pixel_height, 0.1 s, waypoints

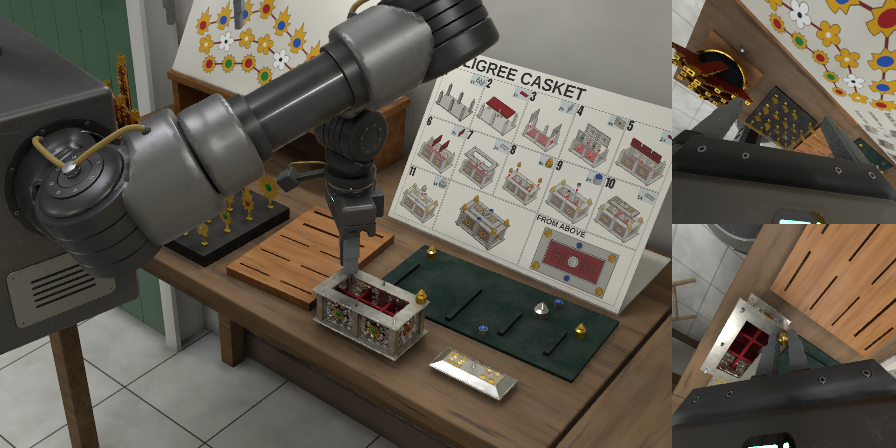R 23 712 1058, 0 100 0, -21 0 98, 13. L -222 501 1483, 0 100 0, 98 0 -20, 110. Base. Camera 788, 0 52 85, 100 -1 0

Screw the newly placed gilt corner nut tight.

R348260076500610500487 L204018288500501500500 B500500500
